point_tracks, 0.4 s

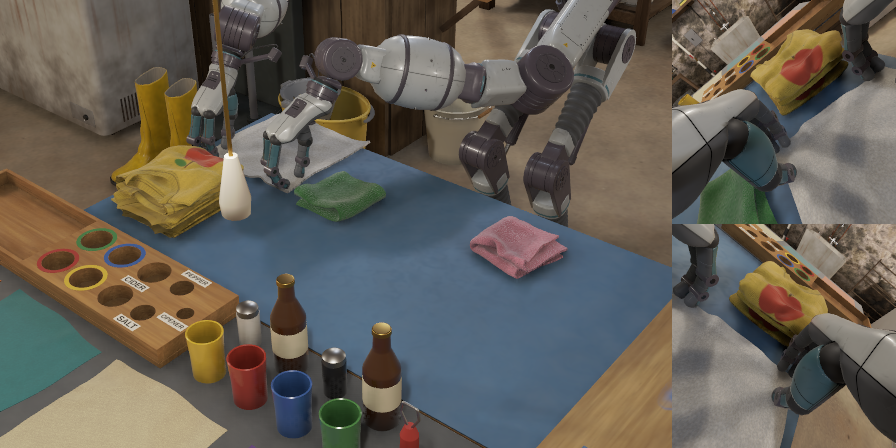R -252 -167 2053, 1 85 53, -55 45 -70, 27, tips 21 34 153, 30 82 155, 6 82 154. L -94 -103 1944, 1 85 53, 75 -36 55, 27, tips 21 -34 153, 30 -82 154, 6 -82 154. Base. Camera 1805, -3 -83 -55
0: (212.8, 93.4, 1.989)
1: (224.3, 140.6, 2.069)
2: (210.3, 149.3, 2.036)
3: (0.021, 0.034, 0.153)
4: (0.030, 0.082, 0.155)
5: (0.006, 0.082, 0.154)
10: (286.2, 118.6, 1.880)
11: (297.5, 168.4, 1.957)
12: (279.3, 176.1, 1.930)
13: (0.021, -0.034, 0.153)
14: (0.030, -0.082, 0.154)
15: (0.006, -0.082, 0.154)
base: (0.000, 0.000, 0.000)

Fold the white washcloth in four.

0: (213.0, 95.3, 1.992)
1: (224.7, 142.3, 2.072)
2: (210.4, 151.2, 2.038)
10: (286.5, 121.8, 1.885)
11: (297.9, 171.3, 1.961)
12: (279.6, 179.1, 1.935)
13: (0.022, -0.034, 0.153)
14: (0.030, -0.082, 0.155)
